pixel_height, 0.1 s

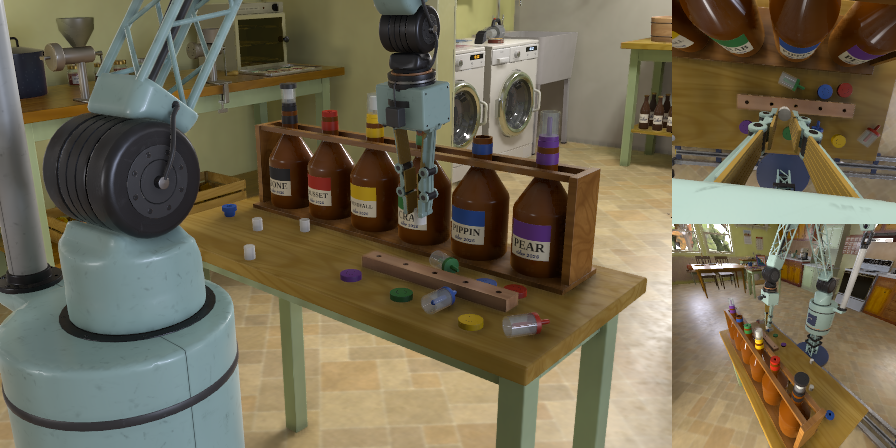R 151 415 1369, 6 100 7, 69 1 -73, 24. Camera 586, -1 32 95, 100 3 0

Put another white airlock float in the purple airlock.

R432177219499500499497
